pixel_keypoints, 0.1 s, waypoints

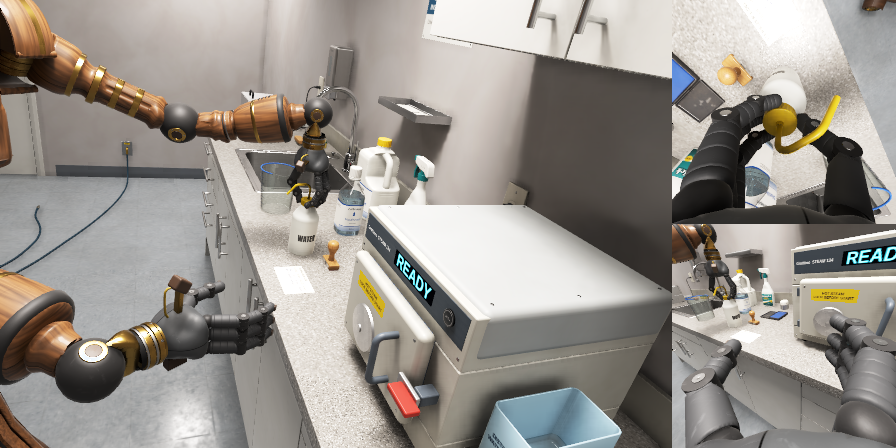R -155 129 744, 63 -21 75, 76 36 -54, 102, tips 0 -61 145, 23 59 147, 0 59 147, -23 59 147. L -78 -67 1252, -14 90 41, -92 -27 28, 32, tips 0 21 144, 23 -12 146, 0 -29 147, -23 -15 147. Camera 626, 14 -90 -41

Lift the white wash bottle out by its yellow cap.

R338662499379593501430646497t500500500i500499500m500499500r500499500 L474386491464449490476453493t500471486i500511495m500519495r500518492
